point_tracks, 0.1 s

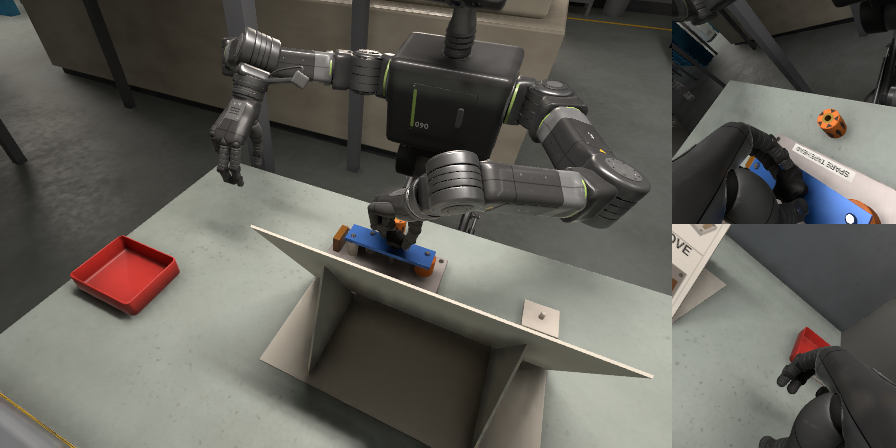R -179 -109 754, -1 73 68, -44 61 -66, 54, tips 15 12 125, 23 81 125, 6 81 125, -10 40 66, -22 39 60. L 112 24 698, -1 73 68, 54 58 -61, 30, tips 20 -23 124, 23 -69 126, 5 -68 125, -10 -43 56, -22 -41 51. Base. Camera 1426, 1 -73 -68
0: (235.8, 113.9, 0.673)
1: (256.9, 160.1, 0.779)
2: (234.7, 179.0, 0.730)
3: (0.015, 0.012, 0.125)
4: (0.023, 0.081, 0.125)
5: (0.006, 0.081, 0.125)
6: (-0.010, 0.040, 0.066)
7: (-0.022, 0.039, 0.060)
10: (403.2, 184.2, 0.616)
11: (403.4, 243.9, 0.682)
12: (386.5, 227.9, 0.713)
13: (0.020, -0.023, 0.124)
14: (0.023, -0.069, 0.126)
15: (0.005, -0.068, 0.125)
16: (-0.010, -0.043, 0.056)
17: (-0.022, -0.041, 0.051)
base: (0.000, 0.000, 0.000)

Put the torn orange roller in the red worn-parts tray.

0: (235.9, 113.8, 0.673)
1: (257.0, 160.0, 0.779)
2: (234.8, 178.9, 0.730)
3: (0.016, 0.012, 0.124)
7: (-0.021, 0.040, 0.059)
10: (403.7, 183.9, 0.617)
11: (404.8, 244.3, 0.682)
12: (386.6, 227.4, 0.715)
13: (0.020, -0.022, 0.125)
14: (0.023, -0.071, 0.125)
15: (0.005, -0.070, 0.125)
17: (-0.021, -0.041, 0.051)
